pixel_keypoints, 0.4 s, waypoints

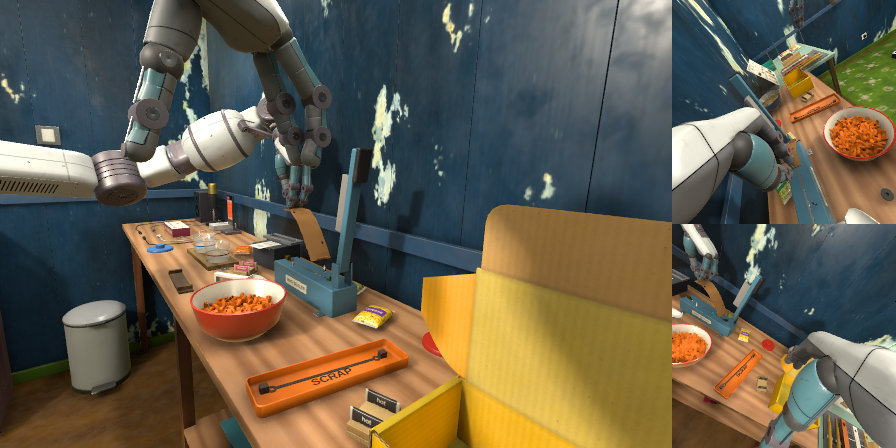R -92 -71 297, -2 98 18, 81 -9 58, 119, tips 21 -14 152, 30 130 154, 6 130 155. L -109 -60 847, -2 99 16, -65 -14 74, 0, tips 22 -49 153, 34 -65 155, 9 -67 154. Base. Camera 345, 2 -98 -18

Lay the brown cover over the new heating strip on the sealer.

R391158499307374499464385499t500500500 L466413540464481540469482541t503484494i498508496m499508496 B500500500
